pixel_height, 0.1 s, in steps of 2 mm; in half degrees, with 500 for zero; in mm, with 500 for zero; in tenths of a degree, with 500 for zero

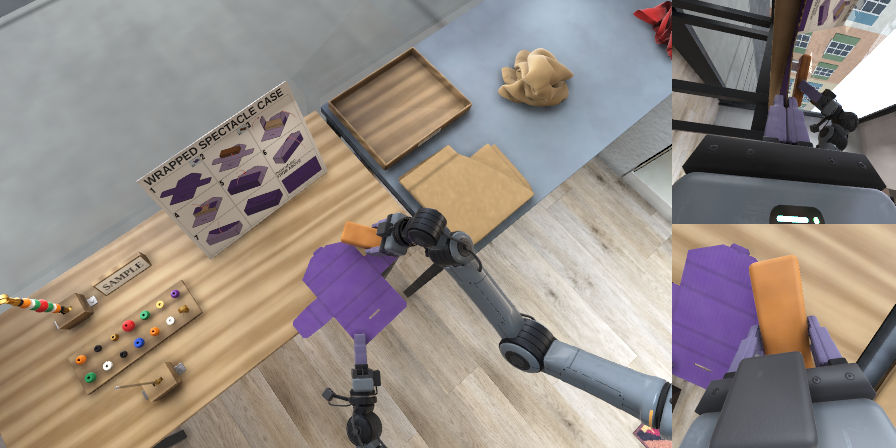R 103 986 290, -45 88 13, 27 -1 96, 61. L 62 1052 41, -3 0 100, 0 -100 0, 5. Base. Camera 1872, 0 95 32, 100 0 0

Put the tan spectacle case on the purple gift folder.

R371247442499481500490 L358341410500507500495 B500500500
